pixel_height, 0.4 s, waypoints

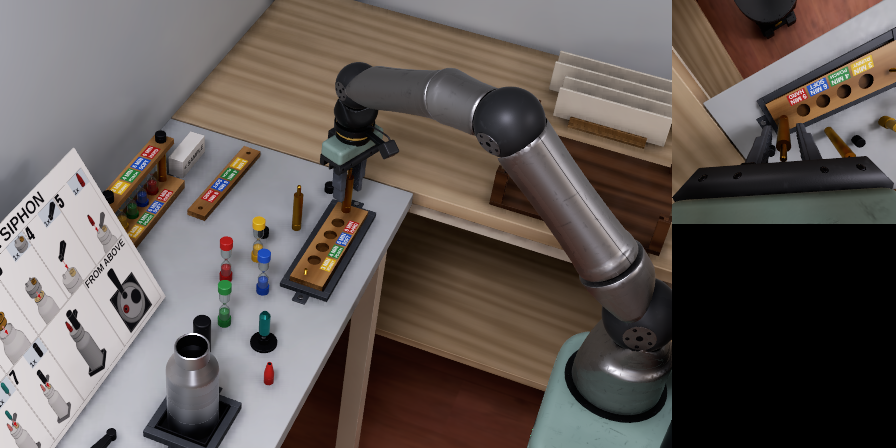R 118 1284 1533, 0 100 0, -69 0 -72, 34. Camera 1354, 5 67 74, 100 -8 0

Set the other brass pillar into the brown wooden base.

R348169111506434506500
